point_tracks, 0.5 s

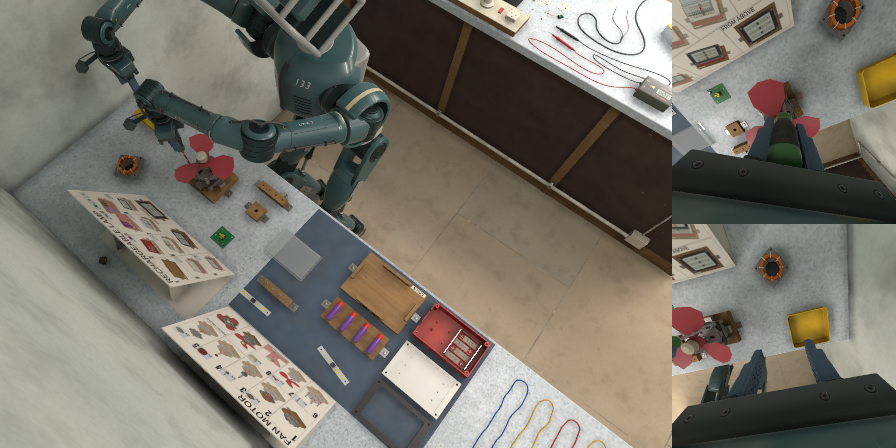R -603 -405 1405, 0 40 92, -76 -59 26, 56. L -459 -236 1380, 1 40 92, -19 -90 40, 29. Base. Camera 1422, 0 -40 -92
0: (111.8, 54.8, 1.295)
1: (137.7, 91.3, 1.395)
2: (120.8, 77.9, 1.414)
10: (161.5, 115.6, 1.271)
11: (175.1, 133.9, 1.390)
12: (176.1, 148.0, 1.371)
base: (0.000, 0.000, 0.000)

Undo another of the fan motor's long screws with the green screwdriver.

0: (111.9, 54.9, 1.295)
1: (137.7, 91.3, 1.395)
2: (120.9, 77.9, 1.415)
10: (161.8, 114.8, 1.272)
11: (179.0, 138.5, 1.384)
12: (172.3, 141.8, 1.379)
